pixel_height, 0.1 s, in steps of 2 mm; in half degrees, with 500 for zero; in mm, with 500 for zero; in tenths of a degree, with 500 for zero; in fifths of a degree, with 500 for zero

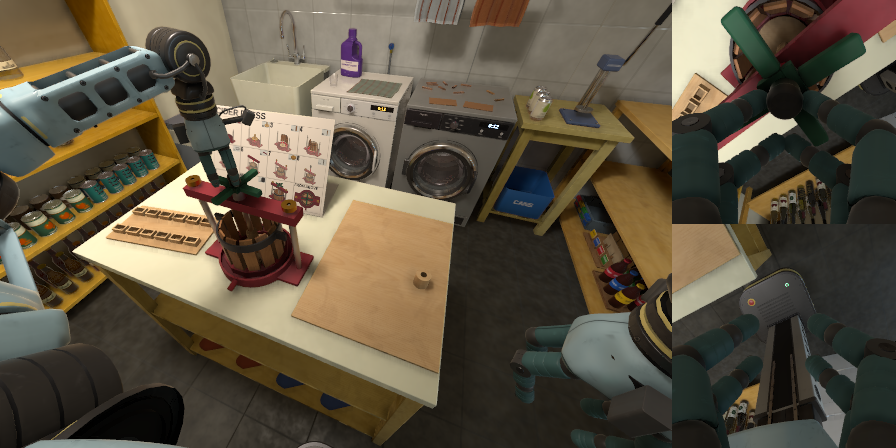R 231 315 63, 0 100 -1, 69 -1 -73, 34, tips 19 -25 131, 19 25 131, -19 25 131, -19 -26 131. L -236 314 456, 0 100 0, 48 0 -88, 22, tips 18 19 131, 19 -18 131, -19 -6 127, -19 7 127. Base. Head 21 44. Camera 1431, 0 70 71, 100 0 0

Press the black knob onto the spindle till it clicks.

R560399558500500500501t500500500i500500499m500500500r500500500 L222176560500500500510t500507500i500493500m500487501r500512501 B500500500
